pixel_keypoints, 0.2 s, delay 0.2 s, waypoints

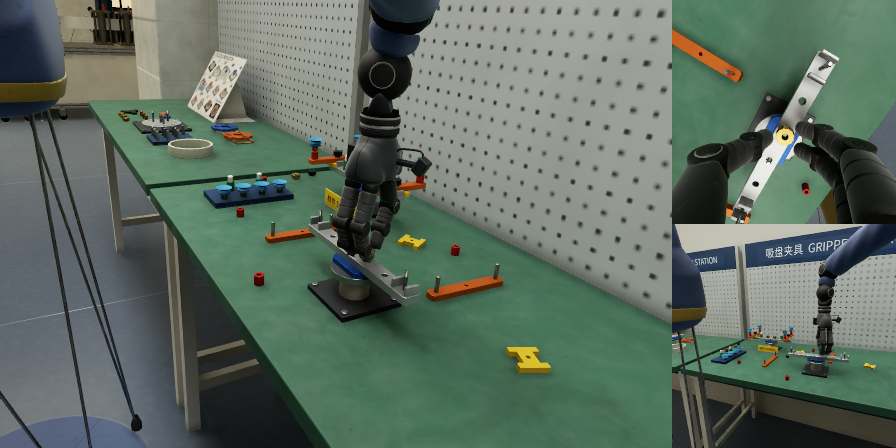R 53 29 805, -6 92 38, -58 28 -77, 27, tips 0 -25 177, 15 24 178, -15 24 178. Base. Camera 446, 6 -92 -38

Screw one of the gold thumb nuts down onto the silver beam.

R538419500528515507535535493t500500500i500499500m500500500 B500500500
